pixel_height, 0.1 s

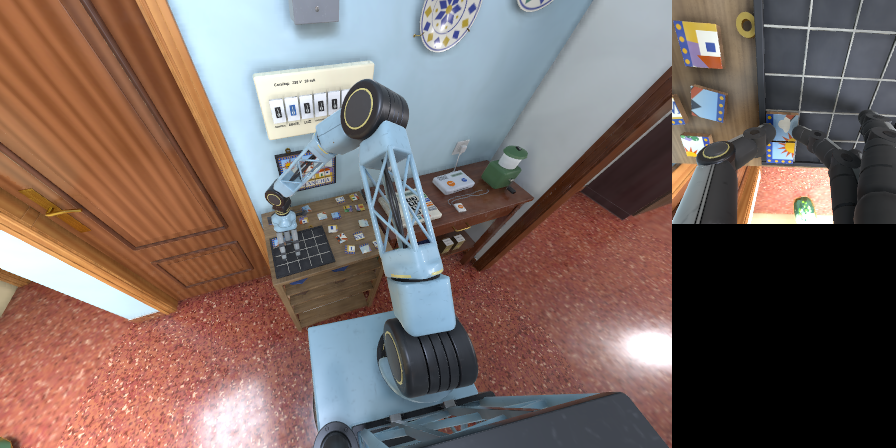R -228 854 601, -7 100 -2, 31 0 -95, 21, tips 0 -23 176, 30 104 172, 0 21 179, -30 104 172. Camera 893, 0 78 62, 100 0 0

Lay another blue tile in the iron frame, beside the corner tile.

R286236040500500500506t500496500i500519487m500502499r500519487
